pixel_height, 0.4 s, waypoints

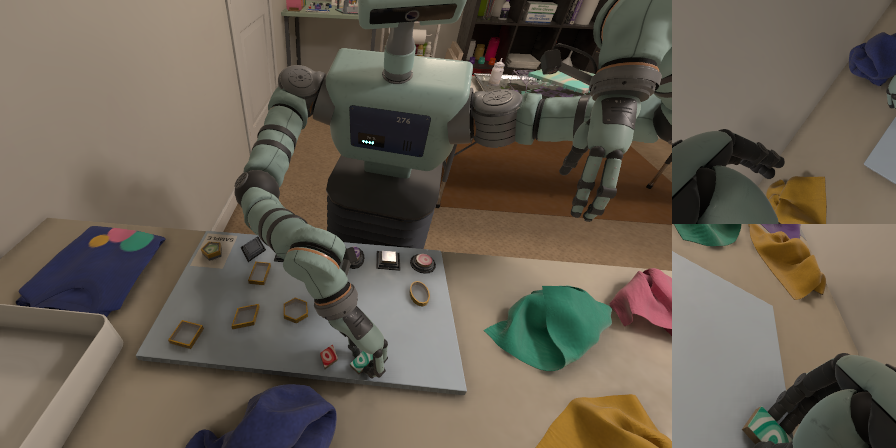R 58 532 276, 0 100 0, 72 0 -69, 17, tips 13 24 104, 18 54 105, 3 54 105. L 319 255 371, 0 100 0, 28 0 96, 81, tips 13 10 103, 18 -89 104, 3 -90 105. Base. Camera 560, 2 66 75, 100 -2 0

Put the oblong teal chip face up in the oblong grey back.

R363355035500500500485t500506499i500497499m500498499 L573187306 B500500500
